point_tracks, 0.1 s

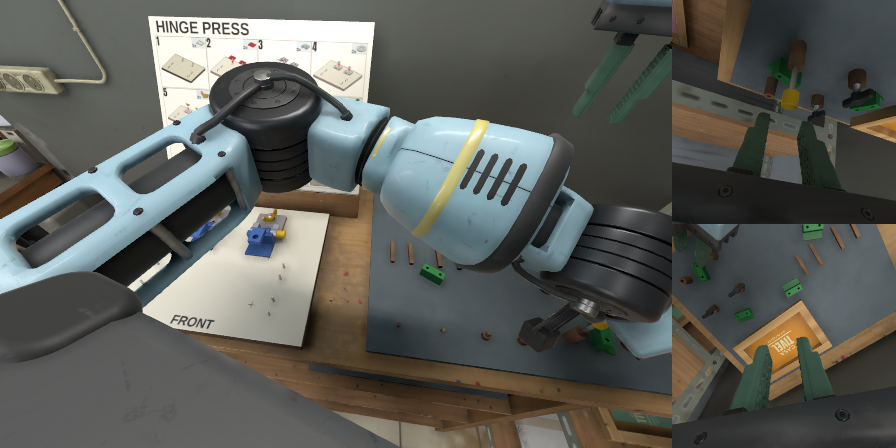R 315 -138 299, 0 67 74, -86 -38 34, 25. L 362 113 320, 70 41 58, -13 -73 67, 28. Base. Head 23 48. Camera 424, 0 -67 -74
0: (713.0, -38.7, 0.210)
1: (624.3, 111.4, 0.291)
2: (577.8, 103.1, 0.306)
10: (614.4, 288.0, 0.250)
11: (603.8, 294.6, 0.336)
12: (637.3, 331.3, 0.304)
base: (0.000, 0.000, 0.000)
head: (0.400, 0.838)

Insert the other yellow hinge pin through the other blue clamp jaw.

0: (713.0, -38.6, 0.210)
1: (624.4, 111.5, 0.291)
2: (577.9, 103.1, 0.306)
10: (618.2, 297.3, 0.248)
11: (599.5, 296.4, 0.339)
12: (635.2, 332.2, 0.308)
